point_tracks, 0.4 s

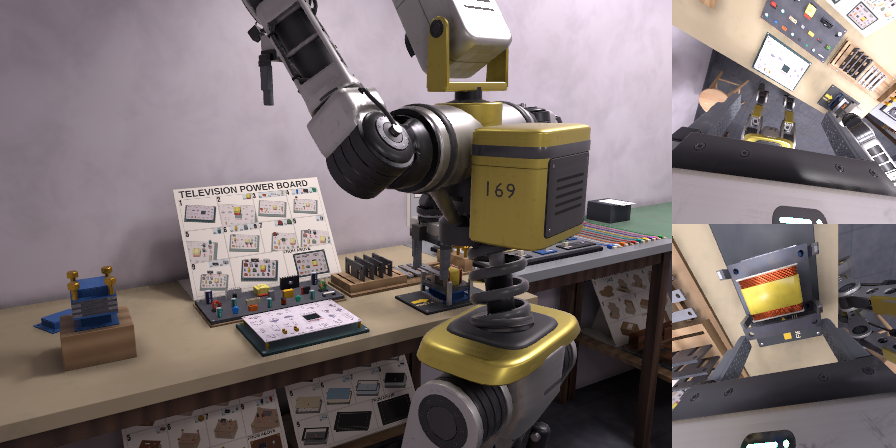R 227 107 1353, 2 98 22, 46 19 -87, 95. L -89 -253 1136, 2 98 22, 70 -17 70, 110. Base. Camera 489, -2 -98 -22
0: (430.3, 218.9, 1.327)
1: (415.3, 261.7, 1.403)
2: (444.4, 273.9, 1.303)
10: (288.6, 35.8, 1.110)
11: (314.0, 97.6, 1.181)
12: (265.6, 98.4, 1.091)
base: (0.000, 0.000, 0.000)

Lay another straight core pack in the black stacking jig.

0: (430.6, 223.0, 1.330)
1: (416.8, 266.0, 1.403)
2: (443.4, 277.4, 1.311)
